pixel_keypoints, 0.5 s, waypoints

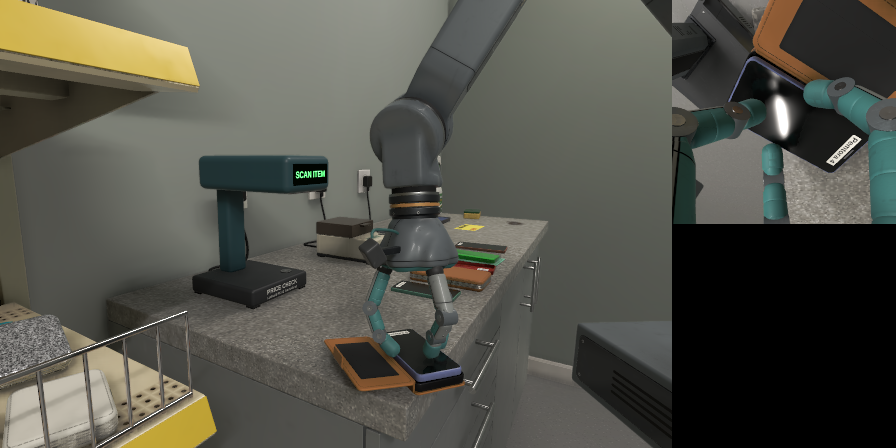R 100 141 472, 4 100 1, -33 0 94, 43, tips 0 -23 143, 32 6 146, -31 7 146. Camera 248, 0 -99 -16

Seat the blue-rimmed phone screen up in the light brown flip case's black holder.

R578526501607696452560658541t500473504i514521501m486520501
